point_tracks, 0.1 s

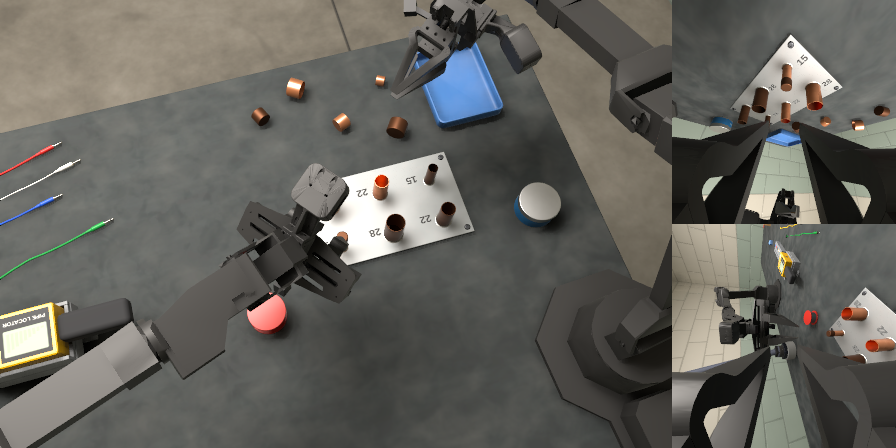R 81 -166 740, -59 80 5, 11 1 99, 24. L -9 12 769, 39 -21 90, -80 -55 22, 28. Camera 859, 0 -36 -93
0: (459.8, 7.2, 0.733)
1: (400.8, 83.3, 0.718)
2: (400.7, 91.8, 0.762)
10: (284.4, 257.4, 0.662)
11: (313.2, 222.1, 0.774)
12: (343.2, 242.9, 0.764)

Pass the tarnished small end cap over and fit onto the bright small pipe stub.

done
